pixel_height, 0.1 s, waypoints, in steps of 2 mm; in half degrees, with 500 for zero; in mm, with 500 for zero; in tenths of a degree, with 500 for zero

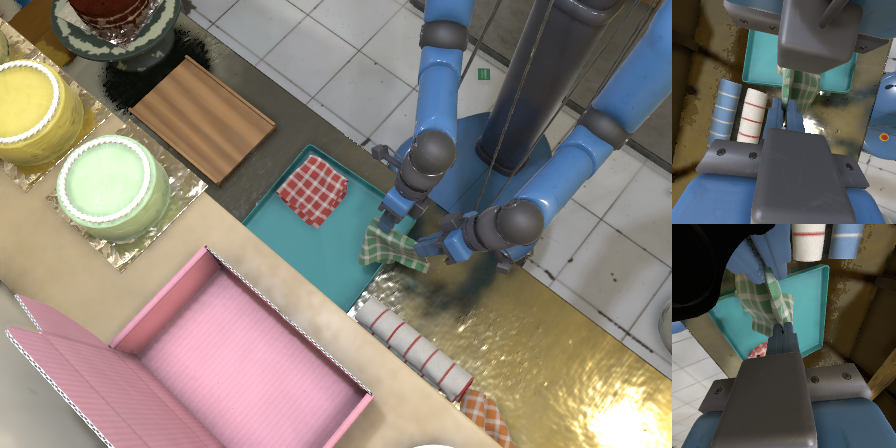R 42 1080 373, -34 91 -25, -55 -41 -73, 3. L 113 1076 322, -64 76 5, 55 41 73, 9. Base. Camera 2078, -5 94 33, 100 5 0

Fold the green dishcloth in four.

R381221498500500499501 L419244501499499499496 B549409498
